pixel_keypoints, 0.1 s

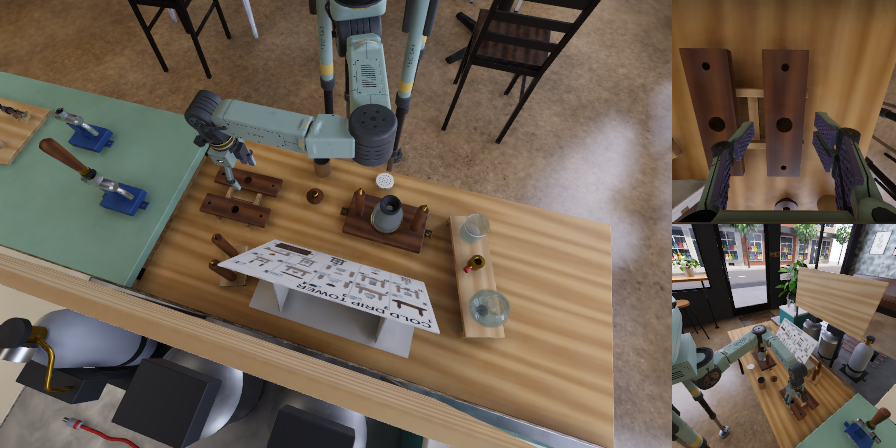R -271 -147 917, 4 38 92, 27 -89 36, 74. Base. Camera 843, -3 -39 -92

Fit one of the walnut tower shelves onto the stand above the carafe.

R392386504399444503411403503 B500500500
